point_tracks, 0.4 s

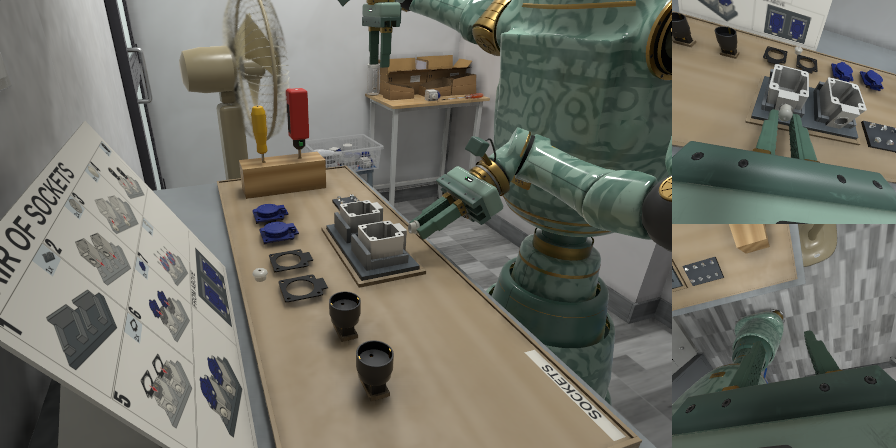R 102 -384 1026, 2 90 45, -31 -42 85, 54. L 143 5 729, -82 58 -1, -31 -43 85, 17. Base. Camera 1236, -2 -90 -44
0: (379.8, 2.4, 0.973)
1: (384.7, 61.2, 0.995)
2: (372.3, 58.1, 1.058)
10: (479.2, 184.7, 0.730)
11: (415.6, 221.5, 0.744)
12: (426.1, 231.0, 0.713)
base: (0.000, 0.000, 0.000)

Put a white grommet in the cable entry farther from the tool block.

0: (379.6, 2.4, 0.973)
1: (384.6, 61.3, 0.995)
2: (372.2, 58.1, 1.058)
10: (475.6, 194.3, 0.737)
11: (413.1, 231.2, 0.750)
12: (422.4, 240.0, 0.722)
